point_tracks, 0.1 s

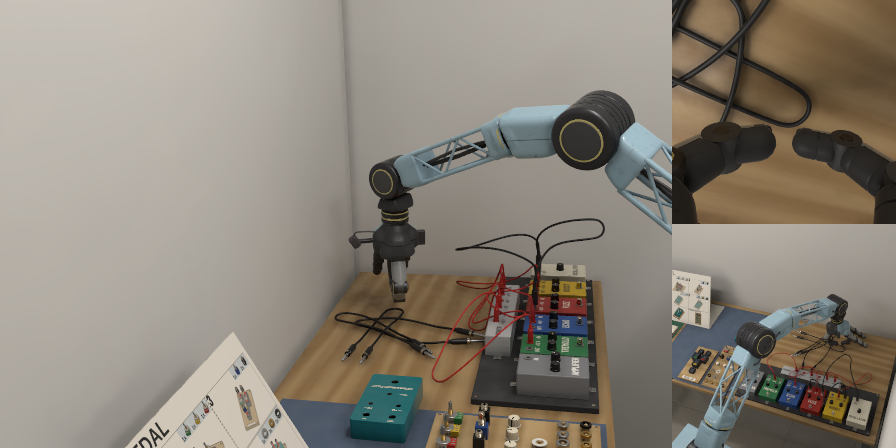R 136 159 1913, 4 94 35, -6 -35 94, 11, tips 0 -18 158, 30 123 158, 0 16 160, -30 125 157. Base. Camera 722, -5 -96 -27
0: (394.6, 244.4, 1.871)
1: (396.4, 297.1, 1.898)
2: (394.6, 291.2, 1.927)
3: (0.000, -0.018, 0.158)
4: (0.030, 0.123, 0.158)
5: (0.000, 0.016, 0.160)
6: (-0.030, 0.125, 0.157)
base: (0.000, 0.000, 0.000)

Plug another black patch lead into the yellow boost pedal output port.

0: (398.1, 242.8, 1.847)
1: (400.2, 295.4, 1.878)
2: (395.3, 290.8, 1.901)
3: (0.000, -0.017, 0.157)
4: (0.030, 0.124, 0.158)
5: (0.000, 0.014, 0.159)
6: (-0.030, 0.123, 0.158)
